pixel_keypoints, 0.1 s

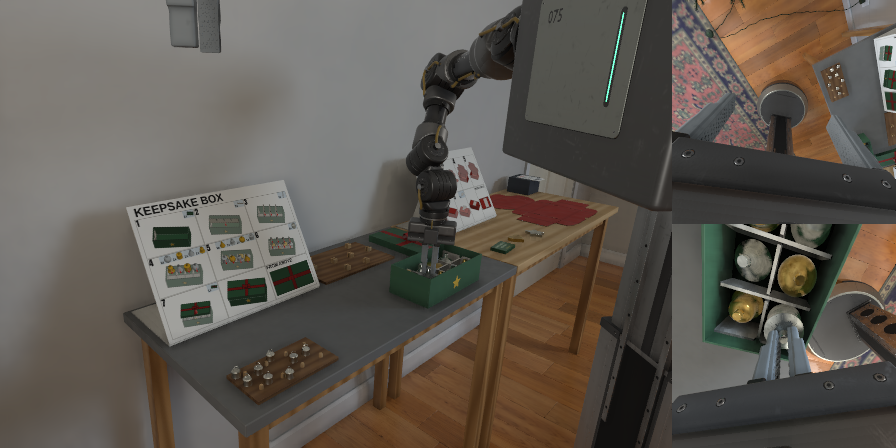R 230 108 1156, -2 95 31, 96 10 -25, 11. L -126 -172 427, -3 95 31, -8 -31 95, 110. Base. Camera 546, 3 -95 -31

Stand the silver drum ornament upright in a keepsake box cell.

R594508506586575505594576507 L355081499375226499347211499 B500500500
